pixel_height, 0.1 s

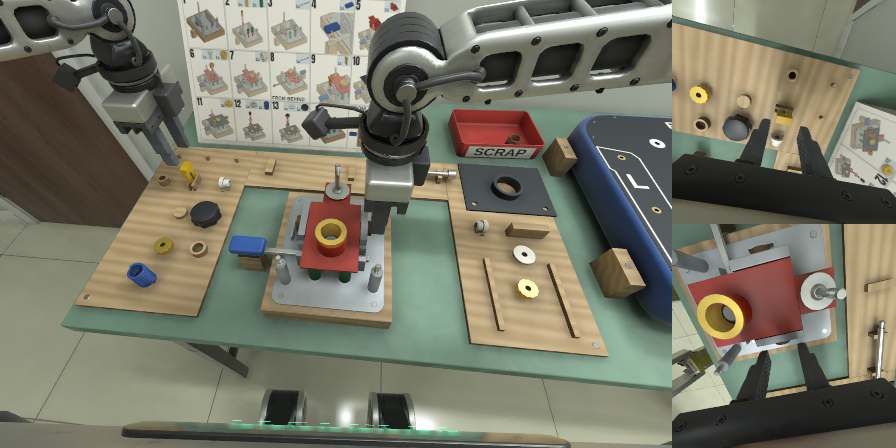R 60 336 253, 1 100 0, 9 0 100, 36. L -276 344 397, 0 100 0, 10 0 100, 36. Base. Head 2 55. Camera 433, 0 82 57, 100 0 0

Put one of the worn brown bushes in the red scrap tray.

R376215092500501501500 L175148089500500500500 B500500500 E501500
